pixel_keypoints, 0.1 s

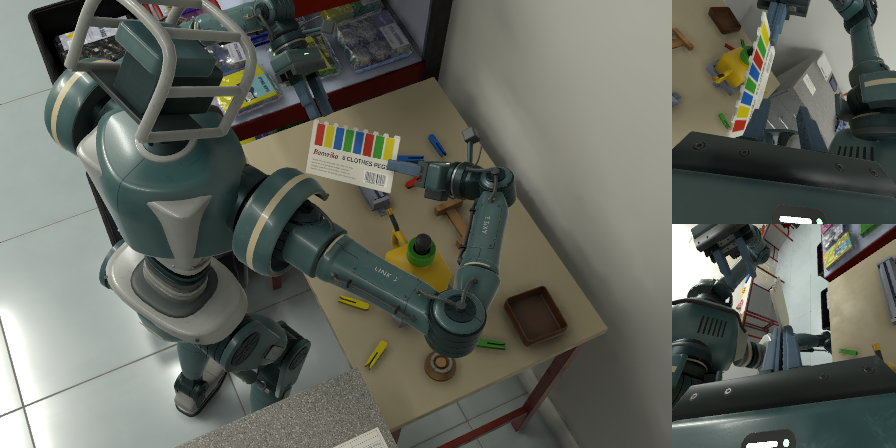R 113 -111 1504, -83 -23 51, 53 -6 84, 2. L -31 -215 1503, 41 91 4, -49 26 -83, 36. Base. Camera 1596, 1 -52 -86

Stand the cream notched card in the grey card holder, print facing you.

R601411482541401483544399480 L457244500 B500500500
